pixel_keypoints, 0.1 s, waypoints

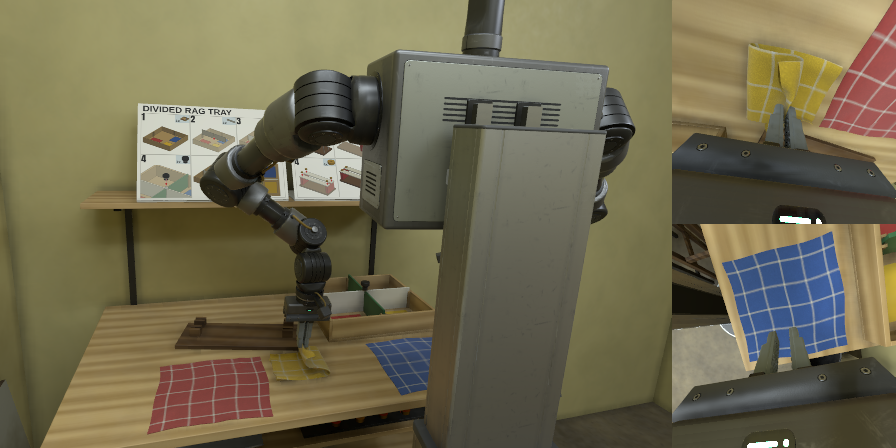R 300 237 1172, -37 92 11, -28 -22 93, 16. L -85 300 1130, -14 94 31, -95 -4 -30, 4. Base. Camera 614, 4 -97 -22

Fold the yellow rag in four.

R630571500615637500608628500 L458632498448695499456694497 B500500500
